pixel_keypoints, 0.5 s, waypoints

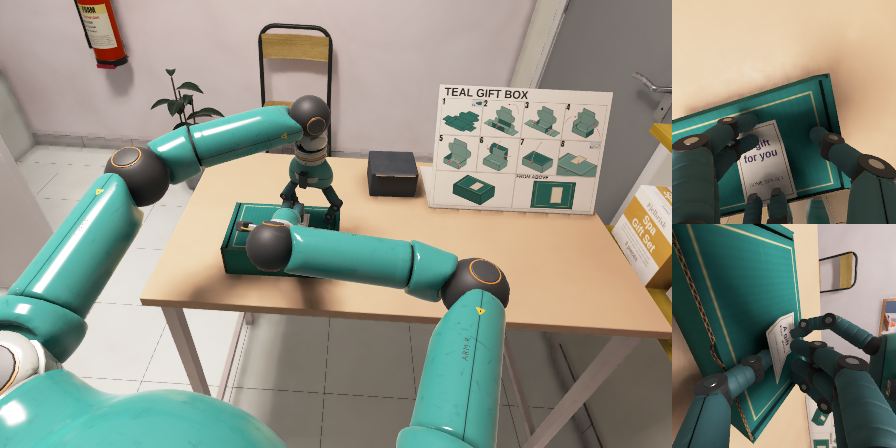R -87 5 842, 3 -12 99, 15 -98 -12, 16, tips 0 -19 146, 12 14 146, -12 15 147. L -52 -23 899, -3 70 71, 93 28 -25, 54, tips 0 36 145, 12 -36 146, -12 -34 146. Base. Camera 667, 4 -75 -66

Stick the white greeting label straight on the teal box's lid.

R447519492455516493457494494t500502499i500500500m500500500 L473424511492496508458481511t500500500i500500500m500495504 B500500500
